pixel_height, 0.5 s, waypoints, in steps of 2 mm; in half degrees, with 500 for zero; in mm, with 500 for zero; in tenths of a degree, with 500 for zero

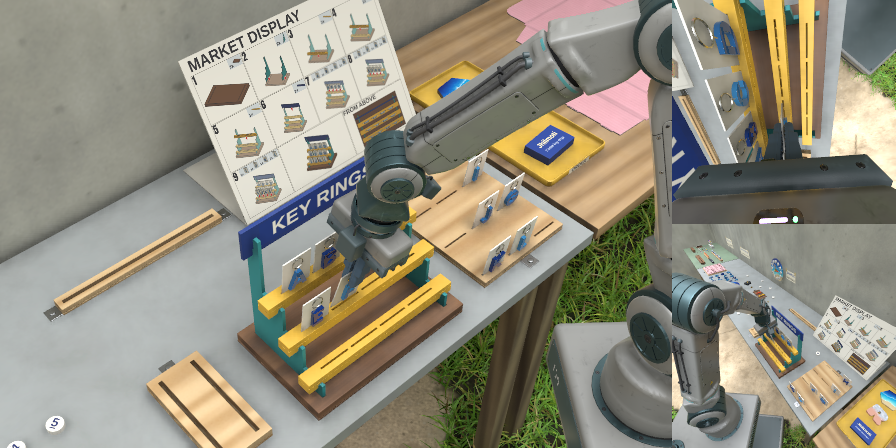R 24 931 819, -21 97 8, 65 20 -73, 3. Base. Camera 1895, 0 71 70, 100 0 0

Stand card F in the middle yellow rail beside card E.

R353276480496500496497 B500500500
